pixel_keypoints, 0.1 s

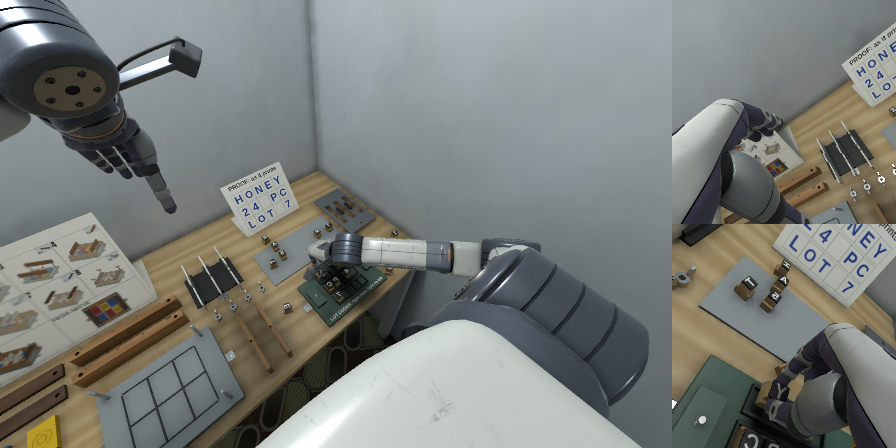R -49 139 791, 0 68 74, -63 -57 52, 5, tips 15 34 124, 15 61 125, 7 45 63, -10 43 56, -22 42 51. L -270 -59 388, 0 68 74, 65 56 -51, 96, tips 15 12 123, 21 -106 124, 4 -106 125, -13 -107 122, -28 -104 102. Camera 1595, 0 -68 -74

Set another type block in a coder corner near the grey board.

R481533508485571511482566504t501514495i502487495m500500500r500500500l501499500 L268318500
